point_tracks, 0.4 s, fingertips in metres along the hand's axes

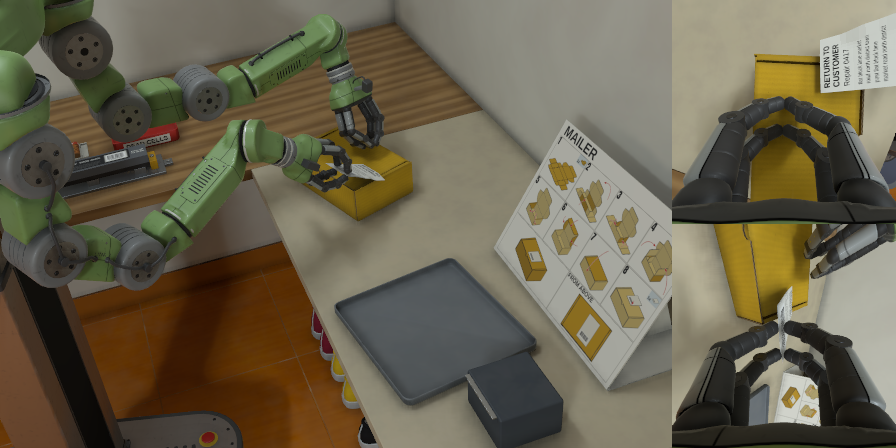R 8 -113 1823, 69 17 70, 42 -89 -20, 4, tips 18 -12 145, 18 8 145, -18 7 144, -18 -10 146. L 72 -183 1967, 38 90 22, -78 43 -45, 0, tips 19 6 146, 18 -7 146, -18 -8 146, -18 5 145. Base. Camera 1134, -10 -80 -59
0: (297.0, 155.7, 1.738)
1: (336.4, 173.7, 1.825)
2: (341.2, 163.2, 1.820)
3 thumb: (0.018, -0.012, 0.145)
4 index: (0.018, 0.008, 0.145)
5 middle: (-0.018, 0.007, 0.144)
6 ring: (-0.018, -0.010, 0.146)
10: (347.2, 91.0, 1.941)
11: (363.9, 142.9, 1.962)
12: (370.7, 139.4, 1.971)
13 thumb: (0.019, 0.006, 0.146)
14 index: (0.018, -0.007, 0.146)
15 middle: (-0.018, -0.008, 0.146)
16 ring: (-0.018, 0.005, 0.145)
base: (0.000, 0.000, 0.000)

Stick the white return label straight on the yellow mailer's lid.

0: (305.6, 161.9, 1.689)
1: (344.8, 182.3, 1.776)
2: (351.9, 167.3, 1.769)
3 thumb: (0.018, -0.015, 0.146)
4 index: (0.018, 0.015, 0.147)
5 middle: (-0.018, 0.015, 0.146)
6 ring: (-0.018, -0.017, 0.147)
10: (344.5, 98.4, 1.946)
11: (361.1, 150.1, 1.967)
12: (367.9, 146.6, 1.976)
13 thumb: (0.019, 0.003, 0.145)
14 index: (0.018, -0.003, 0.145)
15 middle: (-0.018, -0.005, 0.144)
16 ring: (-0.018, 0.002, 0.144)
